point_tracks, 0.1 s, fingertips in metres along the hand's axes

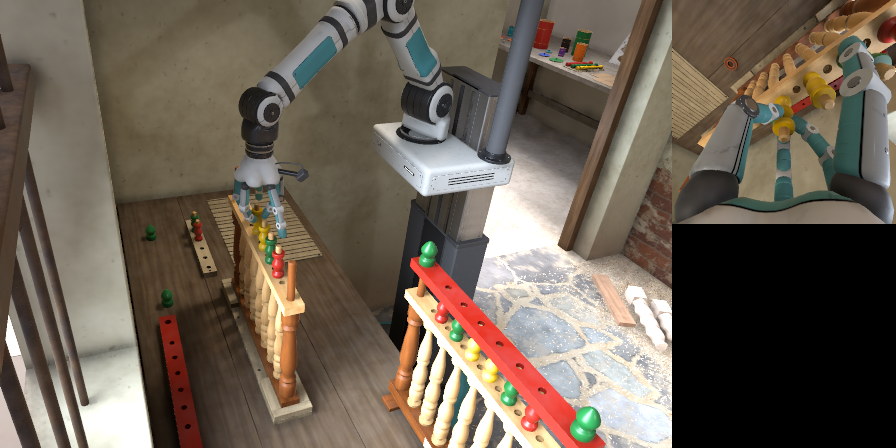R -178 -21 1232, -9 86 49, -91 12 -39, 14, tips 0 -14 144, 90 -29 145, 8 12 145, -10 13 145, -89 -29 145. Base. Camera 1004, 7 -85 -52
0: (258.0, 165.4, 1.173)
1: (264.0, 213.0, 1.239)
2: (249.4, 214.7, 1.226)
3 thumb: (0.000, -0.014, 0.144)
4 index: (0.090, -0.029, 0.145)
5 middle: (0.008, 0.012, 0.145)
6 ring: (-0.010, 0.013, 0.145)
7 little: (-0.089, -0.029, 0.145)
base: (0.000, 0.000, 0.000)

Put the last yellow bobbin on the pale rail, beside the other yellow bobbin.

0: (257.9, 168.0, 1.176)
1: (261.0, 215.7, 1.239)
2: (252.3, 216.8, 1.231)
3 thumb: (0.000, 0.010, 0.126)
4 index: (0.089, -0.029, 0.145)
5 middle: (-0.010, -0.009, 0.125)
6 ring: (0.008, -0.009, 0.126)
7 little: (-0.090, -0.029, 0.145)
